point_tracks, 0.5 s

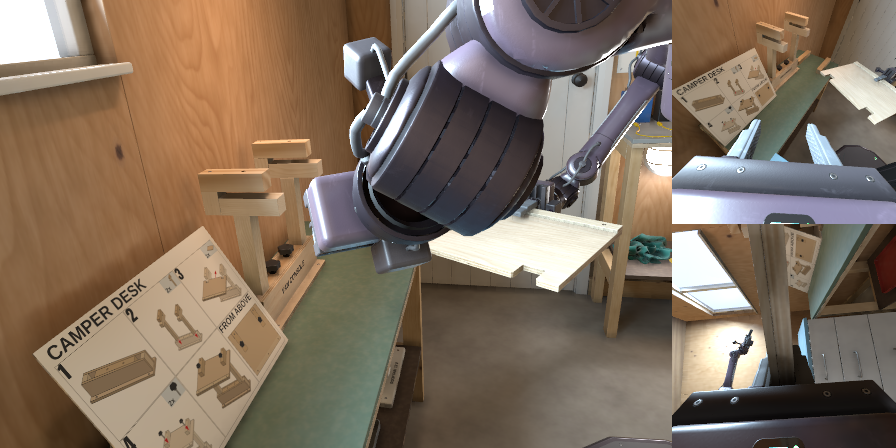R 404 -11 1081, -72 32 -61, 9 93 37, 19. L 22 7 439, -17 20 96, 96 -18 20, 60. Base. Camera 609, -9 -92 -37
0: (542.9, 202.1, 1.155)
1: (518.1, 209.5, 1.074)
2: (517.3, 226.1, 1.089)
10: (398.0, 196.2, 0.323)
11: (401.0, 222.6, 0.447)
12: (315.8, 238.9, 0.430)
base: (0.000, 0.000, 0.000)

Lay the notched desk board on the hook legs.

0: (538.1, 197.2, 1.132)
1: (504.0, 205.1, 1.069)
2: (503.6, 213.8, 1.076)
10: (398.1, 195.7, 0.323)
11: (401.1, 222.3, 0.447)
12: (316.0, 238.5, 0.431)
